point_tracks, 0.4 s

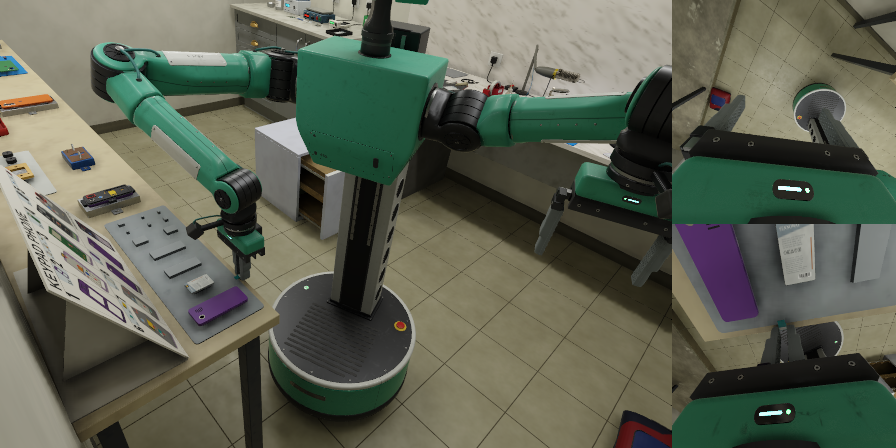R -207 105 920, -9 81 58, -68 -47 56, 11. L 337 47 553, -9 81 58, -90 -32 30, 110. Base. Camera 1521, 9 -81 -58
0: (238.8, 226.8, 0.851)
1: (245.3, 274.3, 0.911)
2: (237.5, 266.8, 0.929)
10: (634.3, 179.9, 0.483)
11: (537.2, 242.1, 0.573)
12: (643.2, 275.5, 0.534)
base: (0.000, 0.000, 0.000)

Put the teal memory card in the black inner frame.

0: (215.3, 202.0, 0.843)
1: (226.6, 250.3, 0.908)
2: (222.1, 242.5, 0.928)
10: (634.2, 179.7, 0.483)
11: (537.3, 242.0, 0.573)
12: (643.3, 275.3, 0.534)
